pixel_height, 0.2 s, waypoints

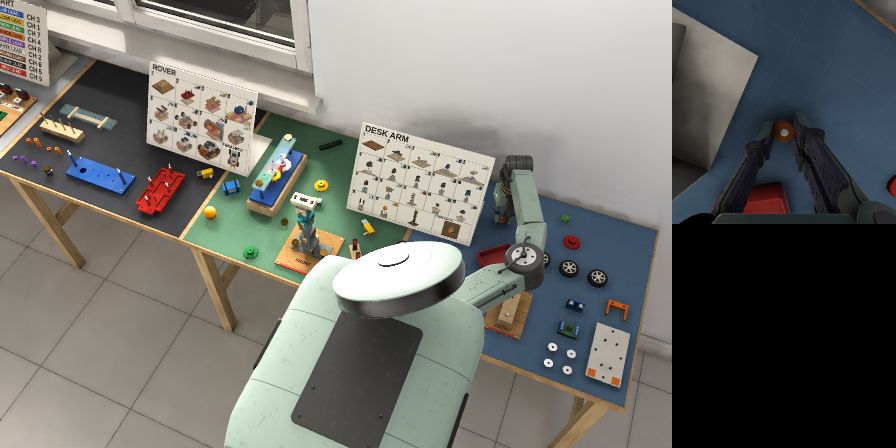R 482 1635 1167, -1 100 1, 99 1 10, 23. Base. Camera 1669, -3 82 57, 100 3 0

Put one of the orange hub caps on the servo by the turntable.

R505208075500500500491 B500500500
